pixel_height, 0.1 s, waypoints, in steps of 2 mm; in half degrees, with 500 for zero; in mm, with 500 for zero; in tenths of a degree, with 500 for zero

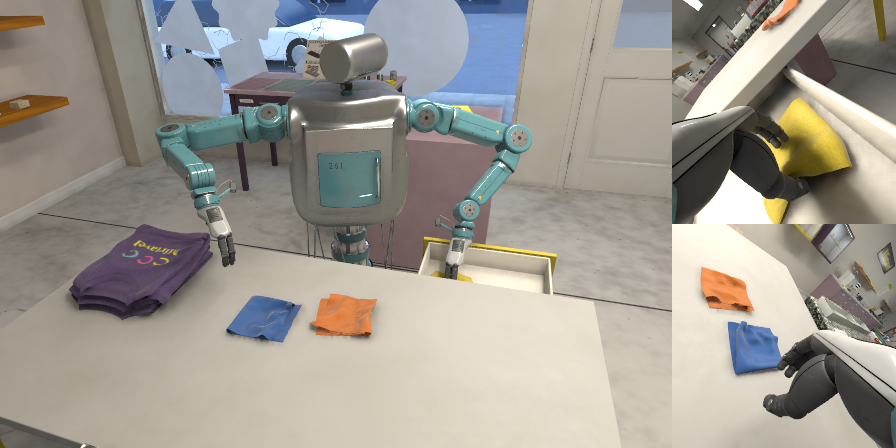R -320 682 1090, 0 100 0, 44 0 -90, 40, tips 15 19 124, 22 74 125, 4 74 125. L 328 900 1249, -1 100 -1, 33 1 94, 61, tips 15 -9 124, 21 -85 125, 4 -85 125. Base. Camera 1618, -2 48 88, 100 4 0

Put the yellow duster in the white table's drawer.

R225255469500499500501t500500500i500500500m500498500 L451277365499500500501t500500500i500500500m500500500 B500500500
